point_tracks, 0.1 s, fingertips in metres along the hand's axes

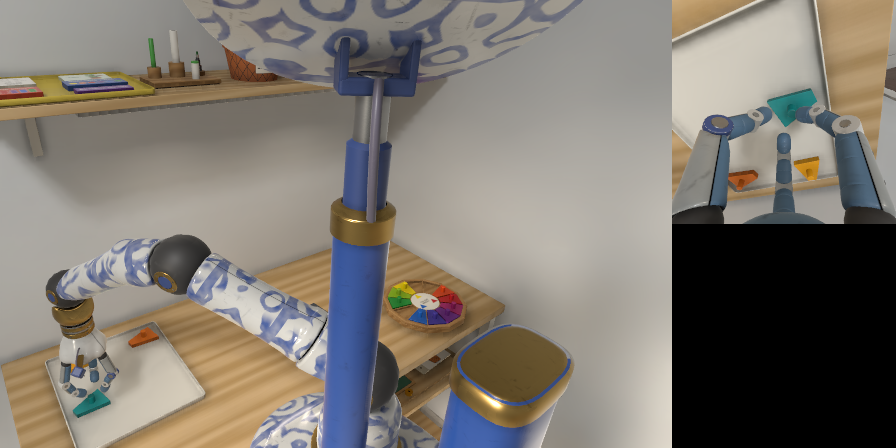R -530 351 1014, -3 90 44, -99 -9 12, 32, tips 0 -24 147, 21 12 146, -21 12 147. Base. Camera 856, 5 -89 -44
0: (81.0, 340.3, 0.962)
1: (103.5, 385.0, 1.011)
2: (81.4, 381.8, 1.018)
3 thumb: (0.000, -0.024, 0.147)
4 index: (0.021, 0.012, 0.146)
5 middle: (-0.021, 0.012, 0.147)
base: (0.000, 0.000, 0.000)

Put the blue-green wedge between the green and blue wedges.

0: (77.3, 344.0, 0.963)
1: (99.0, 388.6, 1.013)
2: (76.8, 385.4, 1.018)
